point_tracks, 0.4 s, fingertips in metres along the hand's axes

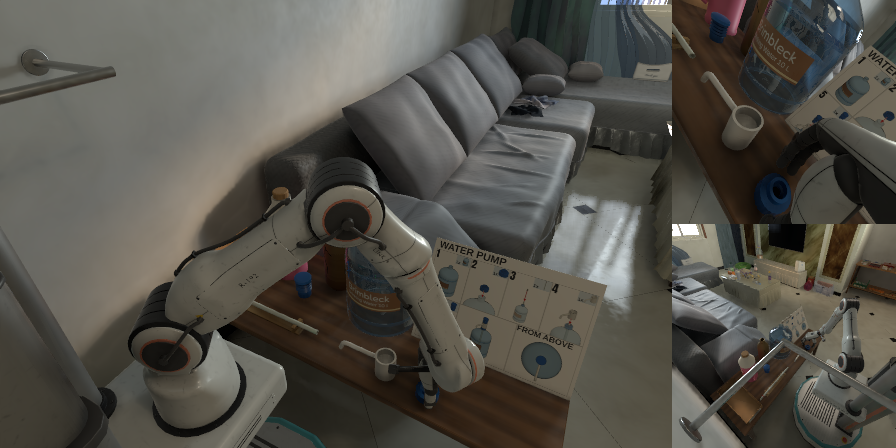R 230 403 1003, 4 84 54, 15 -54 83, 70, tips 22 20 177, 33 111 178, 9 112 178, -14 57 94, -30 56 85. Camera 1415, -5 -84 -54
0: (431.7, 352.2, 0.938)
1: (427.9, 400.4, 0.965)
2: (426.3, 368.9, 1.040)
3 thumb: (0.022, 0.020, 0.177)
4 index: (0.033, 0.111, 0.178)
5 middle: (0.009, 0.112, 0.178)
6 ring: (-0.014, 0.057, 0.094)
7 little: (-0.030, 0.056, 0.085)

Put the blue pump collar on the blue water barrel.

0: (430.4, 357.0, 0.947)
1: (427.1, 402.2, 0.980)
2: (425.8, 375.1, 1.044)
3 thumb: (0.021, 0.026, 0.177)
4 index: (0.033, 0.104, 0.178)
5 middle: (0.009, 0.104, 0.178)
